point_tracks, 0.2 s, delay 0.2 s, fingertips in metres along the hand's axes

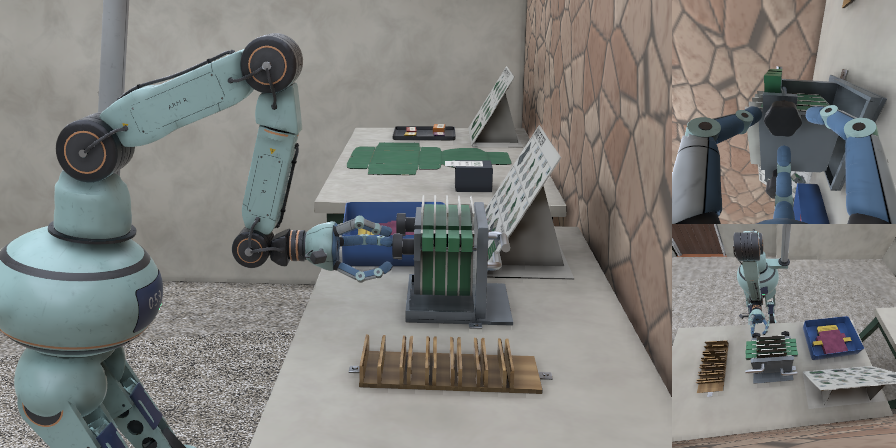R 92 43 1704, 99 1 -11, 7 74 66, 58, tips 0 -37 146, 32 19 146, -32 18 147. Base. Camera 1429, -1 -96 -26
0: (320.7, 245.0, 1.718)
1: (383.3, 230.5, 1.678)
2: (384.7, 260.6, 1.730)
3 thumb: (0.000, -0.037, 0.146)
4 index: (0.032, 0.019, 0.146)
5 middle: (-0.032, 0.018, 0.147)
base: (0.000, 0.000, 0.000)

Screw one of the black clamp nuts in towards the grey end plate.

0: (331.6, 245.3, 1.715)
1: (394.7, 235.5, 1.683)
2: (395.4, 256.7, 1.720)
3 thumb: (0.000, -0.024, 0.146)
4 index: (0.021, 0.013, 0.147)
5 middle: (-0.021, 0.012, 0.147)
